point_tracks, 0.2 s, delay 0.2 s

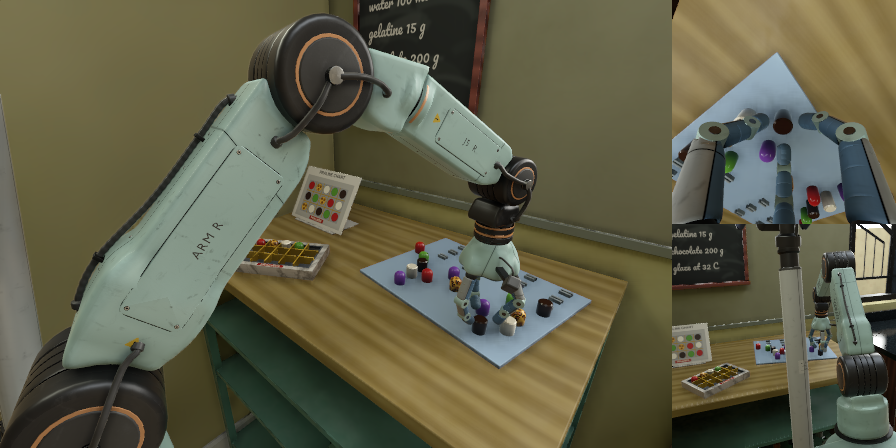R 265 160 633, 4 92 39, -84 -18 51, 39, tips 0 -28 146, 24 14 147, -24 14 146. Base. Camera 454, -3 -92 -39
0: (488.9, 252.3, 0.586)
1: (497.6, 315.8, 0.617)
2: (463.4, 305.8, 0.648)
3: (0.000, -0.028, 0.146)
4: (0.024, 0.014, 0.147)
5: (-0.024, 0.014, 0.146)
base: (0.000, 0.000, 0.000)

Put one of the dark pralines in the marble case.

0: (488.4, 255.8, 0.591)
1: (494.3, 317.8, 0.624)
2: (465.8, 309.3, 0.650)
3: (0.000, -0.023, 0.146)
4: (0.020, 0.012, 0.147)
5: (-0.020, 0.012, 0.146)
